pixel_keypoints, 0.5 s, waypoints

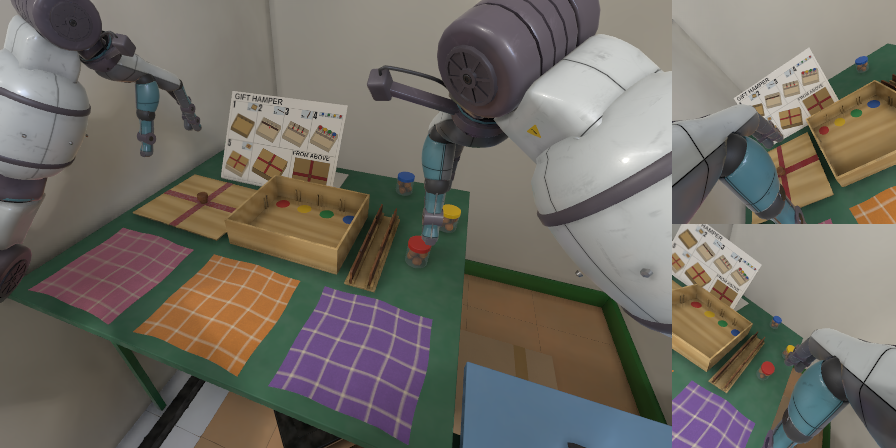R 144 -31 476, -2 80 60, 29 -57 77, 119, tips 21 -14 152, 30 130 154, 6 130 155. L -342 -186 674, -1 80 60, -29 57 -77, 119, tips 21 14 152, 30 -130 154, 6 -130 154. Base. Camera 1376, 1 -80 -60

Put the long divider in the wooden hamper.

R615347501t500500500 L317273500 B640525499
